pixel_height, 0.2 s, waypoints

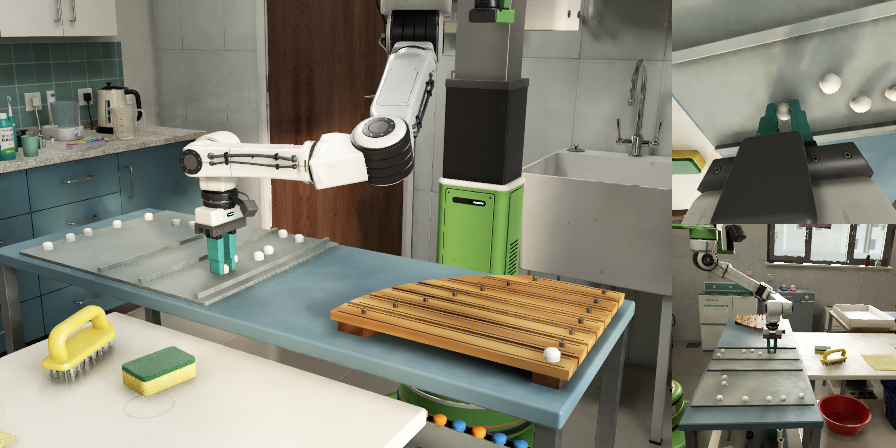R -221 449 1319, 0 100 0, 54 0 84, 21. Base. Camera 470, 0 27 96, 100 0 0

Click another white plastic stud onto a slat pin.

R222265021500500499479 B500500500
